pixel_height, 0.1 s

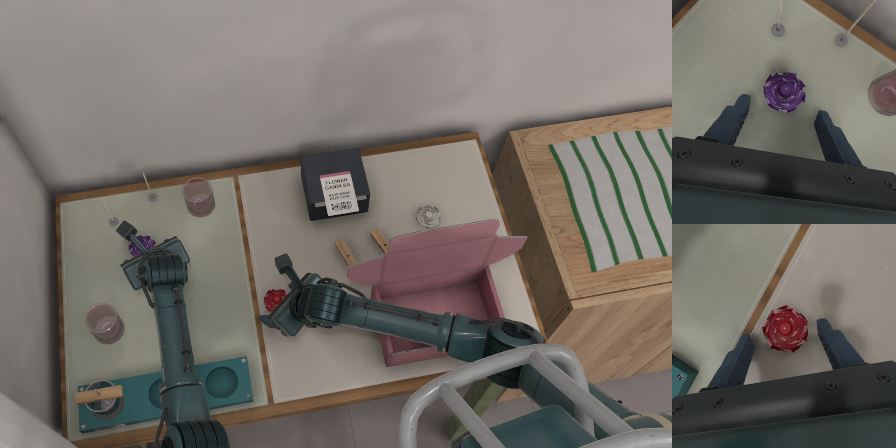R -74 1333 523, -41 85 34, 62 -2 78, 72. L -327 1325 617, -34 78 52, 84 1 54, 74. Base. Camera 1353, 2 89 46, 100 -2 0

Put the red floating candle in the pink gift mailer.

R280302020500500500498 L144250021500498500497 B500500500
